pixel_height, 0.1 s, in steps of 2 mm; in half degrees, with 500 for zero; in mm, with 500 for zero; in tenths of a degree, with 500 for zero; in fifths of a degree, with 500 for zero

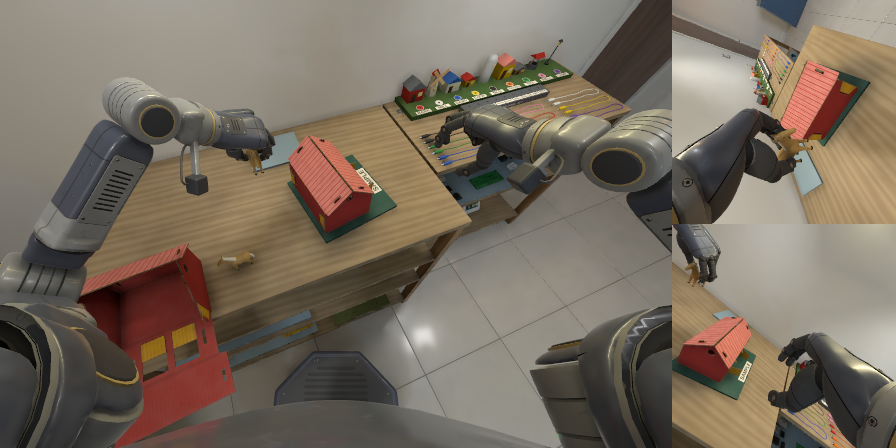R 215 350 366, -18 93 33, -46 -37 80, 48, tips 15 15 125, 24 78 126, 6 78 125, -10 40 66, -21 39 60. L -178 411 431, -17 88 44, -94 0 -35, 18, tips 15 -29 124, 24 -62 125, 7 -62 126, -10 -43 56, -22 -42 51. Base. Head 0 58. Camera 1509, 0 85 53, 100 0 0

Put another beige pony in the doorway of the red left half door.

R452154579500500500499t500500500i500500500r500500500l500500500 L253154549500500500485t501487497i499506498m500506498r500500500l500500500 B456536543 E500500
